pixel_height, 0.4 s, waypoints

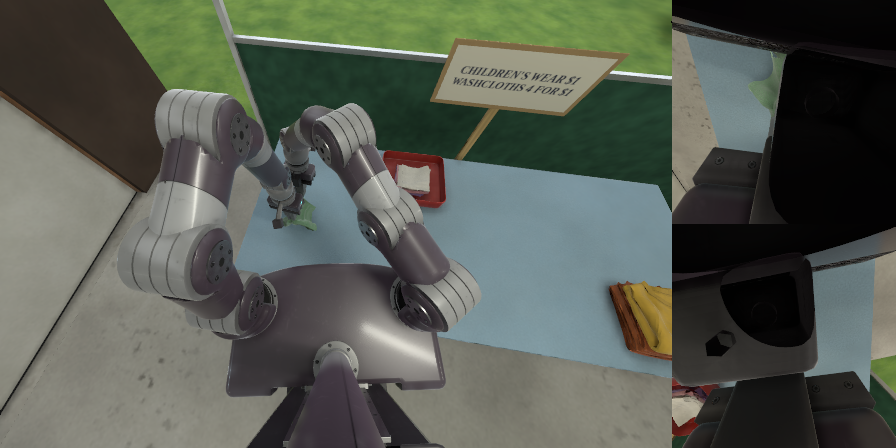R -121 692 446, -4 99 -11, -97 -1 26, 2. L -147 694 356, 1 100 4, 96 0 -27, 3. Base. Camera 842, 0 91 42, 100 0 0

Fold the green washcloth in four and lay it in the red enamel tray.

R306186166501525502498 L292207164500525502497 B500500500
